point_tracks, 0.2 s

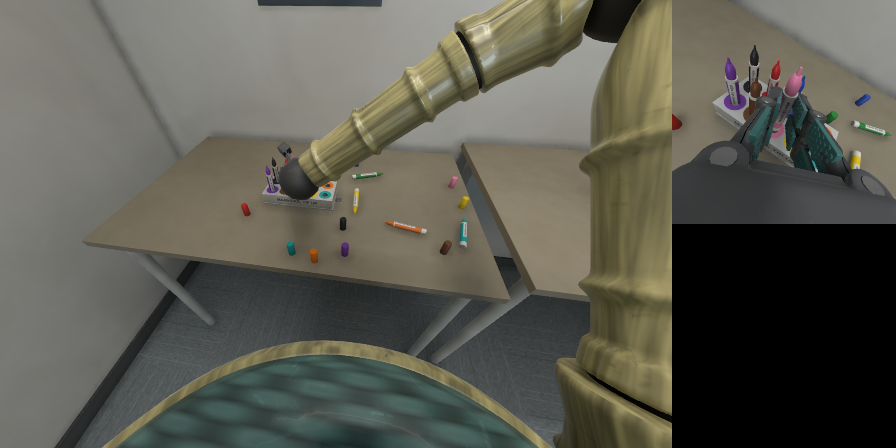R -122 -153 686, -20 -26 94, 97 -17 16, 17. Base. Camera 518, 0 -69 -72
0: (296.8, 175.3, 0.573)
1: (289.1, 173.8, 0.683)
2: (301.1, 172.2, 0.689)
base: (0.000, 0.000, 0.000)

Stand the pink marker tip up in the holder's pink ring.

0: (297.6, 177.6, 0.578)
1: (292.2, 175.2, 0.689)
2: (298.7, 174.4, 0.692)
